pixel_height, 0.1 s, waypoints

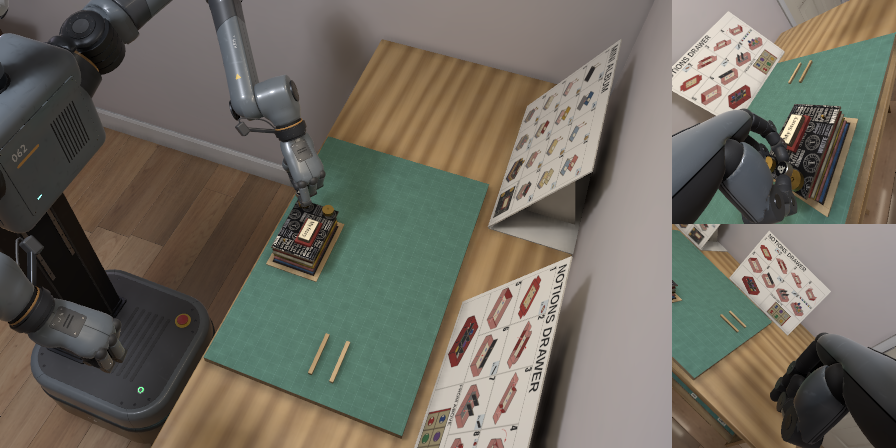R -346 918 427, 0 100 0, 98 0 -21, 0, tips 23 44 80, 23 47 124, 6 44 75, -13 41 66. L -70 1092 870, 0 100 1, -53 -1 85, 5, tips 17 -31 107, 25 -60 109, 6 -45 63, -14 -43 56. Base. Camera 1205, 0 81 59, 100 0 0

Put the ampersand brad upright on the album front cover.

R107350287500500500501t500500500i500499500m500500500r500500500 L290224113500505501495t501494498i499505497m500500500r500500500 B500500500
